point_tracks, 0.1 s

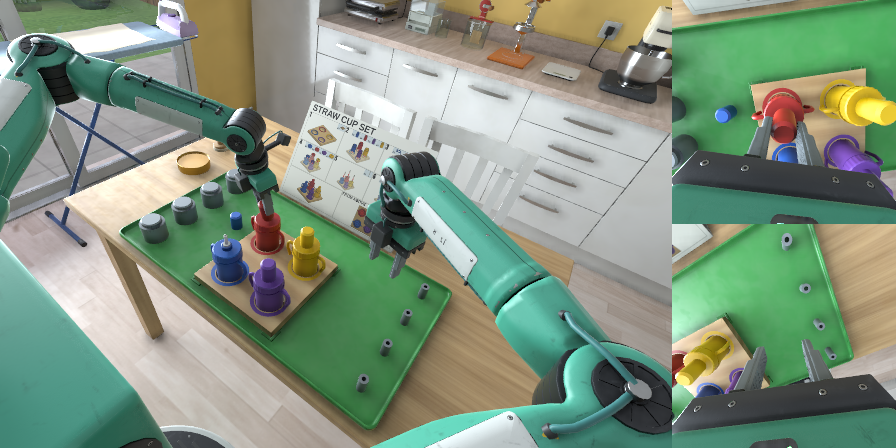R 97 76 707, -10 73 67, 62 57 -53, 48. L -172 -46 863, 5 67 75, 59 58 -56, 31. Base. Camera 721, 10 -73 -67
0: (396.9, 216.2, 0.626)
1: (372.2, 250.8, 0.725)
2: (395.9, 272.2, 0.689)
10: (253.2, 165.4, 0.774)
11: (269.2, 210.1, 0.849)
12: (259.1, 198.6, 0.877)
base: (0.000, 0.000, 0.000)

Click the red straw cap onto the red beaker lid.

0: (396.7, 216.2, 0.626)
1: (372.1, 250.8, 0.725)
2: (395.8, 272.2, 0.689)
10: (262.2, 166.9, 0.792)
11: (268.8, 212.0, 0.863)
12: (261.6, 203.7, 0.883)
